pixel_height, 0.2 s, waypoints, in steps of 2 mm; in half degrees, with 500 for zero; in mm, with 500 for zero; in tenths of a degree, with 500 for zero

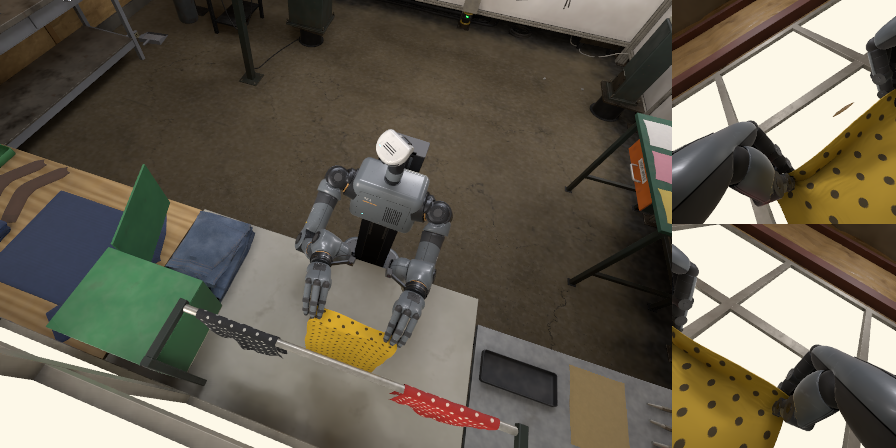R -6 870 250, -14 38 -92, -6 -93 -37, 0, tips 17 38 124, 24 49 125, 6 49 125, -13 47 121. L 181 872 189, -42 38 -82, 17 92 34, 0, tips 16 -39 123, 24 -51 125, 6 -49 125, -13 -48 121. Base. Camera 2290, 4 86 51, 100 -5 0

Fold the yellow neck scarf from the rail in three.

R316311710t506540477i498476486m500486492r500500500 Lt506461477i498525486m500514492r500500500 B500500500
